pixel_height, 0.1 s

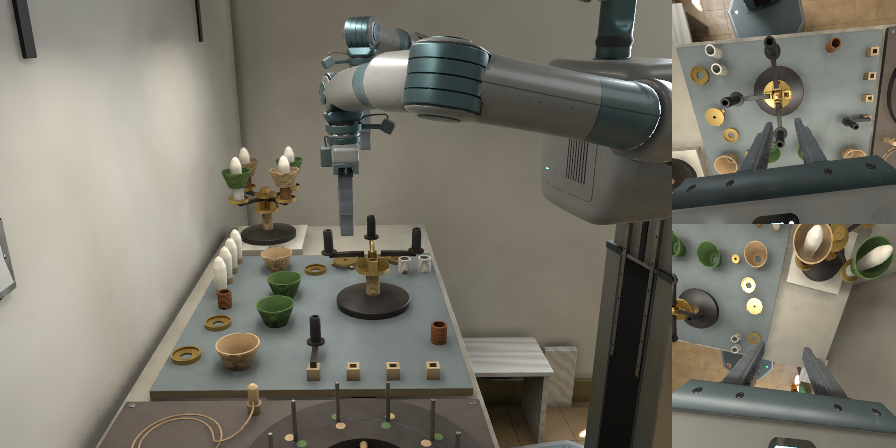R 60 271 1458, 0 100 -1, -5 1 100, 70. L 9 371 1106, 0 100 0, 3 0 -100, 40. Base. Camera 564, -1 31 95, 100 3 0

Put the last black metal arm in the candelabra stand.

R363141293 L341216220500476501500 B500500500
